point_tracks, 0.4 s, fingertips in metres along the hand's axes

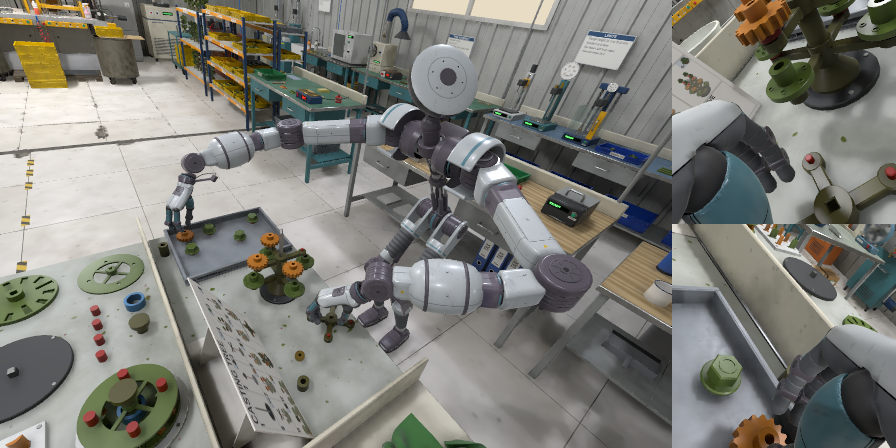R -622 2 1268, -14 83 54, -33 47 -81, 28, tips 22 34 153, 34 83 154, 9 83 154. L -21 304 996, -12 81 57, 99 17 -3, 51, tips 21 -22 153, 34 -93 155, 9 -94 154. Base. Camera 1643, 12 -81 -57
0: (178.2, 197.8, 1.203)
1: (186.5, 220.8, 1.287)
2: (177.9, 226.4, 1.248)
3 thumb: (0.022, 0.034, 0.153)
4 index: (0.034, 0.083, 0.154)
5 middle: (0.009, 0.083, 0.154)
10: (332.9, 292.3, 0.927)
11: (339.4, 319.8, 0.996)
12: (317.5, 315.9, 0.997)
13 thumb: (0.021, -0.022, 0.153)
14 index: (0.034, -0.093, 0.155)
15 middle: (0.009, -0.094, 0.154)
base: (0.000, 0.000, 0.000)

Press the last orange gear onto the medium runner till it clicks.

0: (179.5, 204.6, 1.220)
1: (187.6, 226.9, 1.305)
2: (178.9, 232.7, 1.264)
3 thumb: (0.021, 0.033, 0.153)
4 index: (0.033, 0.083, 0.154)
10: (332.8, 292.4, 0.927)
11: (339.3, 319.9, 0.995)
12: (317.3, 316.0, 0.997)
14 index: (0.034, -0.094, 0.154)
15 middle: (0.009, -0.095, 0.154)
